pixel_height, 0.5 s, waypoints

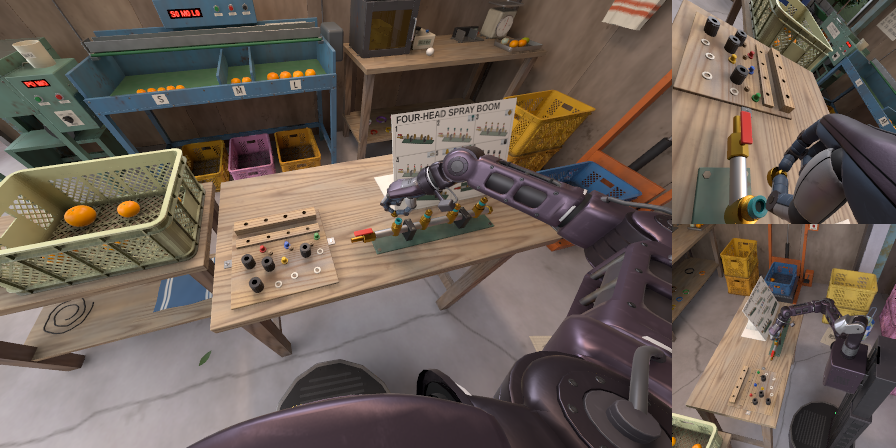R 153 449 386, -1 100 0, -93 -1 38, 0, tips 15 30 90, 16 47 92, 6 38 53, -8 35 47, -18 35 43. Base. Head -9 52. Camera 567, 0 79 61, 100 0 0

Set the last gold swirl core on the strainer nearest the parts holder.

R399214110500500499499t501507497i501493496m500500500r500500500l500500500 B500500500
